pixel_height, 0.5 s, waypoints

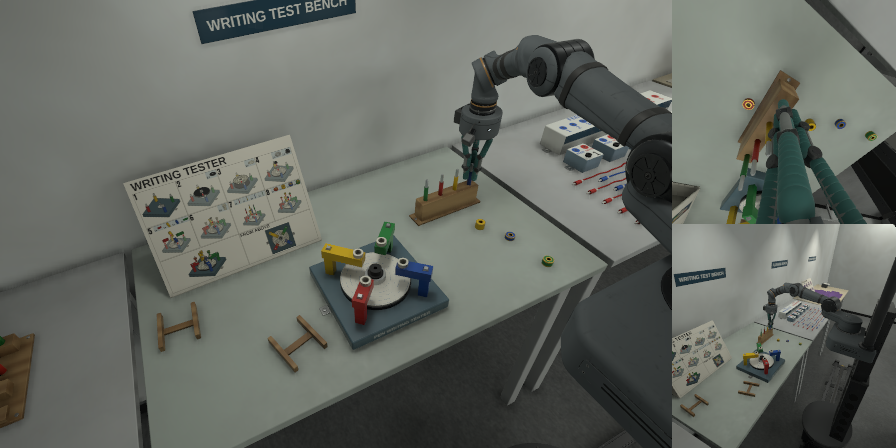R 340 685 961, 0 100 0, 99 0 17, 11. Base. Camera 786, -4 66 75, 100 7 0

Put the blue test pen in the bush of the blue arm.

R476133236500500500498 B500500500
